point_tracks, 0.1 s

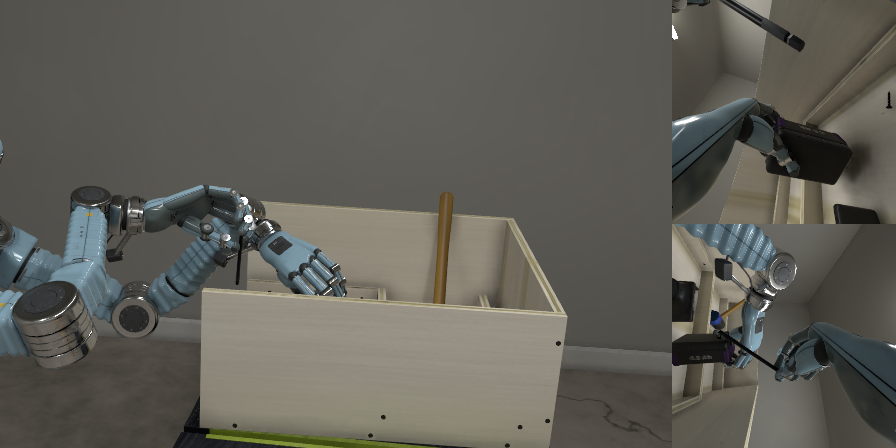R -170 30 1504, 70 66 -27, 68 -50 54, 2, tips 16 81 126, 24 99 127, 7 99 127, -11 95 122, -28 97 106. L -31 154 1614, 48 80 35, -45 -12 89, 62, tips 17 -51 128, 25 -130 128, 6 -130 128, -12 -130 123, -28 -127 106. Camera 766, 6 -96 -28
0: (189.0, 194.9, 1.537)
1: (230.7, 243.8, 1.498)
2: (240.3, 237.1, 1.510)
3: (0.016, 0.081, 0.126)
4: (0.024, 0.099, 0.127)
5: (0.007, 0.099, 0.127)
6: (-0.011, 0.095, 0.122)
7: (-0.028, 0.097, 0.106)
10: (285.2, 255.5, 1.572)
11: (308.8, 302.9, 1.651)
12: (328.1, 312.0, 1.578)
13: (0.017, -0.051, 0.128)
14: (0.025, -0.130, 0.128)
15: (0.006, -0.130, 0.128)
16: (-0.012, -0.130, 0.123)
17: (-0.028, -0.127, 0.106)

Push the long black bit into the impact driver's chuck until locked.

0: (188.8, 194.5, 1.538)
1: (230.8, 243.1, 1.500)
2: (239.5, 237.0, 1.510)
3: (0.016, 0.086, 0.124)
4: (0.024, 0.095, 0.126)
5: (0.006, 0.097, 0.126)
6: (-0.011, 0.095, 0.123)
7: (-0.028, 0.098, 0.106)
10: (283.9, 266.5, 1.577)
11: (309.2, 314.3, 1.648)
12: (324.5, 322.2, 1.588)
13: (0.016, -0.065, 0.128)
14: (0.024, -0.116, 0.128)
15: (0.006, -0.123, 0.127)
16: (-0.011, -0.125, 0.122)
